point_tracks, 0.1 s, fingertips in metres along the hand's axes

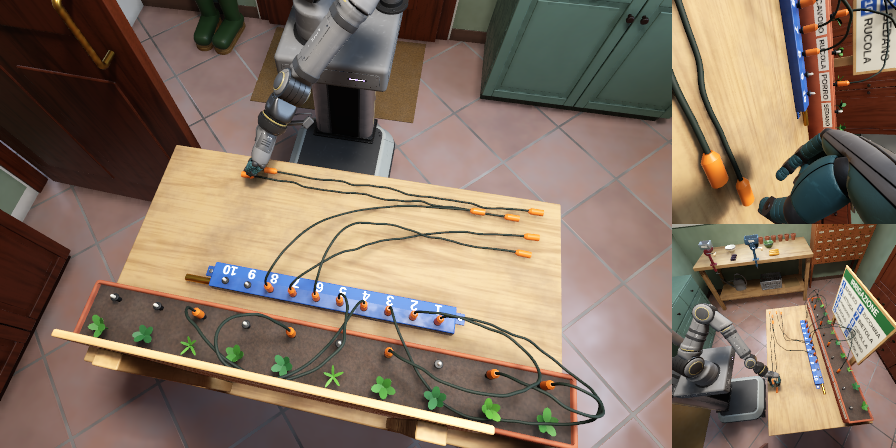R -200 -138 995, -53 25 81, -19 89 -40, 13, tips 13 22 105, 13 57 105, 6 37 62. Base. Camera 892, -4 -41 -91
0: (270.7, 144.2, 0.897)
1: (252.0, 159.0, 1.001)
2: (248.3, 170.5, 0.988)
3 thumb: (0.013, 0.022, 0.105)
4 index: (0.013, 0.057, 0.105)
5 middle: (0.006, 0.037, 0.062)
base: (0.000, 0.000, 0.000)

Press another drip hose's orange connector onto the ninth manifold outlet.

0: (270.7, 144.1, 0.897)
1: (252.0, 158.9, 1.000)
2: (248.2, 170.4, 0.987)
